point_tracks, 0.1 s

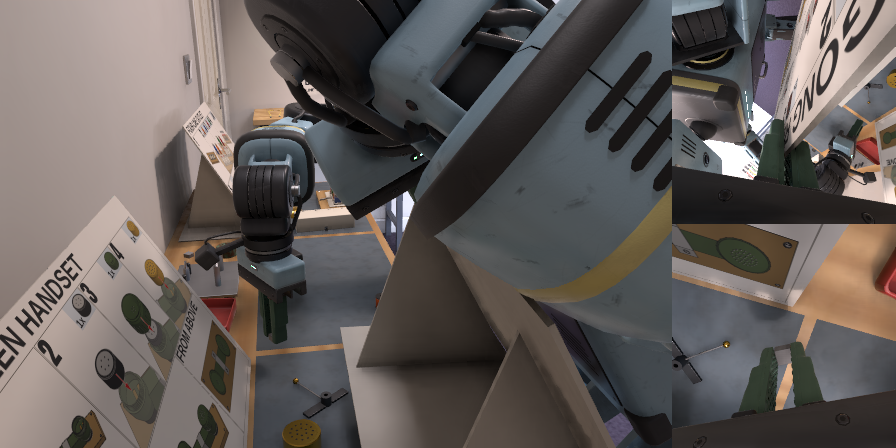R -88 153 784, 3 94 34, -59 -26 77, 15. L 75 -20 411, 32 37 87, -86 50 11, 3. Base. Camera 460, -3 -94 -34
0: (268.0, 252.4, 0.743)
1: (280.2, 334.3, 0.771)
2: (268.1, 324.4, 0.797)
10: (399.3, 107.8, 0.307)
11: (421.2, 203.8, 0.412)
12: (447.8, 188.4, 0.410)
base: (0.000, 0.000, 0.000)

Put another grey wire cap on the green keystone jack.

0: (272.4, 219.6, 0.766)
1: (280.8, 298.6, 0.799)
2: (275.2, 293.3, 0.815)
10: (400.9, 105.1, 0.307)
11: (423.5, 201.6, 0.412)
12: (446.7, 188.0, 0.410)
